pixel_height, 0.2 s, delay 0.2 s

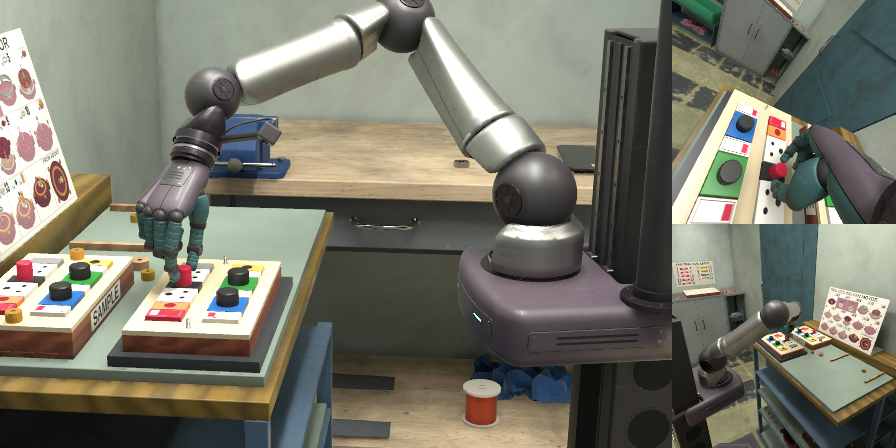R -199 460 1327, 0 100 1, -41 1 -91, 15, tips 15 26 124, 15 68 125, 7 44 74, -10 40 66, -22 39 60. Base. Camera 547, 0 29 96, 100 0 0

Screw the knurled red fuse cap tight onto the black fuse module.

R183266086499452500494t500503501i500495500m500500500r500500500l500501500 B500500500
